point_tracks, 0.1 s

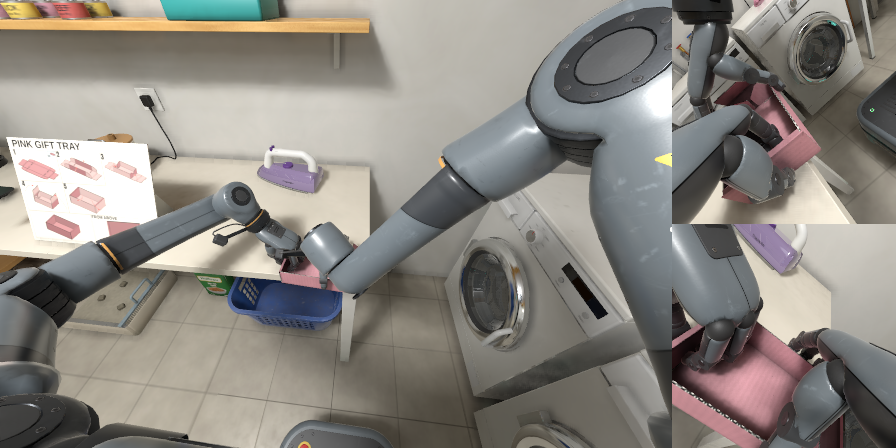R -19 105 614, -1 72 70, 16 -69 71, 96, tips 17 -18 118, 30 114 118, 6 114 120, -18 110 119. L -134 112 635, 0 72 70, -97 -16 17, 0, tips 17 -40 122, 24 -57 123, 6 -56 123, -13 -57 120. Base. Camera 538, 0 -72 -69
0: (327.2, 231.2, 0.530)
1: (323.7, 281.5, 0.572)
2: (331.6, 246.1, 0.655)
3: (0.017, -0.018, 0.118)
4: (0.030, 0.114, 0.118)
5: (0.006, 0.114, 0.120)
6: (-0.018, 0.110, 0.119)
10: (278.5, 233.8, 0.551)
11: (282.7, 262.9, 0.636)
12: (289.6, 264.4, 0.633)
13: (0.017, -0.040, 0.122)
14: (0.024, -0.057, 0.123)
15: (0.006, -0.056, 0.123)
16: (-0.013, -0.057, 0.120)
base: (0.000, 0.000, 0.000)

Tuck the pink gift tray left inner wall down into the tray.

0: (327.1, 231.0, 0.532)
1: (323.6, 281.2, 0.574)
2: (331.5, 245.9, 0.656)
10: (279.8, 236.5, 0.557)
11: (282.9, 265.1, 0.642)
12: (289.7, 266.6, 0.639)
13: (0.018, -0.055, 0.116)
14: (0.024, -0.046, 0.118)
15: (0.006, -0.048, 0.118)
16: (-0.013, -0.055, 0.120)
